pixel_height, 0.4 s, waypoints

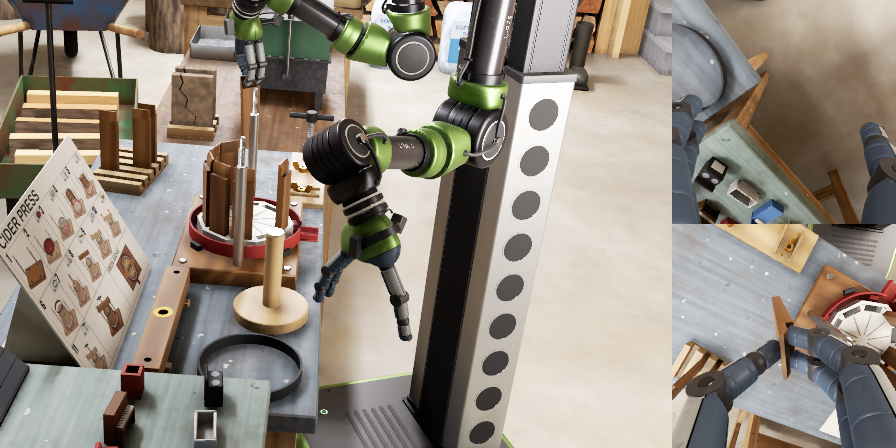R -135 608 1899, 11 99 3, 53 -4 -85, 1, tips 0 -9 145, 12 9 146, -12 9 147. L 98 695 1129, 0 100 0, 77 0 -64, 126, tips 0 75 145, 12 -74 147, -12 -74 147. Base. Camera 905, 4 44 90, 100 -8 0

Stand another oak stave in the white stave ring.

R286104268495447503499t500524487i500481491m500480490 L363309210500500500500 B500500500
